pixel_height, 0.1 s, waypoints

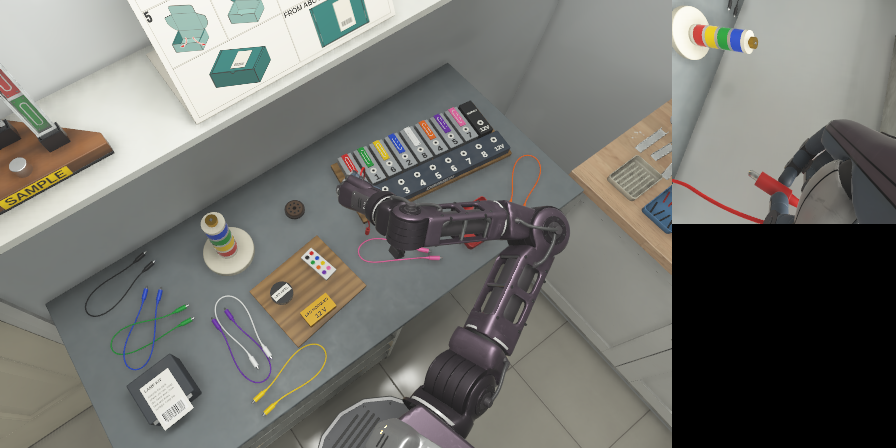R 29 860 487, 12 59 80, -99 0 15, 1, tips 14 29 91, 15 47 92, 5 37 53, -9 36 47, -19 35 43. Base. Camera 1261, -2 91 42, 100 2 0

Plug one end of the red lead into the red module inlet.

R357183406502497500499t504524482i506478481m500500500r500499501l501500499 B500500500
